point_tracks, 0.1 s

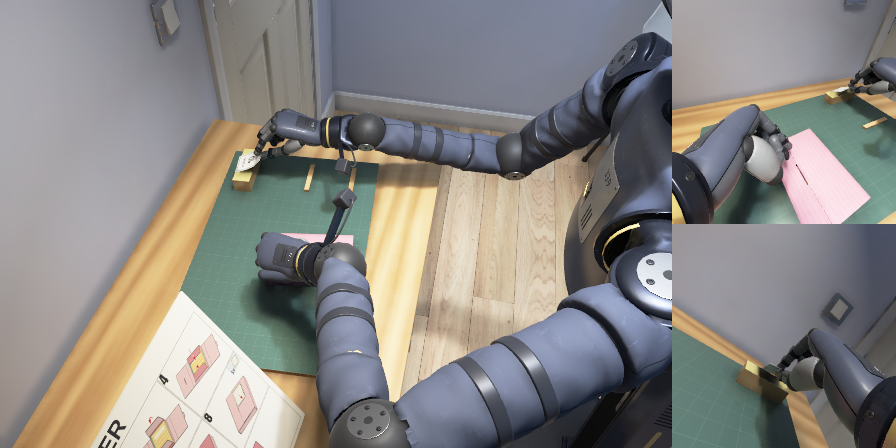R -151 -146 1217, -69 41 60, -71 -55 -44, 0, tips 15 42 124, 17 53 126, 6 44 66, -10 41 59, -21 40 54. L -83 47 1031, 4 12 99, 97 23 -7, 0, tips 21 -44 80, 17 -48 125, 6 -44 75, -10 -40 66, -23 -38 60. Base. Camera 872, -1 -68 -73
0: (299.6, 121.5, 1.146)
1: (264.9, 154.5, 1.222)
2: (257.4, 148.6, 1.213)
3: (0.015, 0.042, 0.124)
4: (0.017, 0.053, 0.126)
5: (0.006, 0.044, 0.066)
6: (-0.010, 0.041, 0.059)
7: (-0.021, 0.040, 0.054)
10: (277.1, 244.4, 0.912)
11: (292.4, 251.8, 1.031)
12: (281.2, 249.1, 1.032)
13: (0.021, -0.044, 0.080)
14: (0.017, -0.048, 0.125)
15: (0.006, -0.044, 0.075)
16: (-0.010, -0.040, 0.066)
17: (-0.023, -0.038, 0.060)
base: (0.000, 0.000, 0.000)

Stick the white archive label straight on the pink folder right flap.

0: (306.5, 123.7, 1.112)
1: (270.2, 157.8, 1.188)
2: (262.5, 151.6, 1.179)
3: (0.015, 0.048, 0.122)
4: (0.017, 0.047, 0.124)
6: (-0.010, 0.041, 0.060)
7: (-0.021, 0.040, 0.055)
10: (277.2, 244.4, 0.912)
11: (292.4, 251.9, 1.030)
12: (281.2, 249.2, 1.032)
14: (0.017, -0.049, 0.125)
15: (0.006, -0.044, 0.074)
17: (-0.022, -0.039, 0.060)
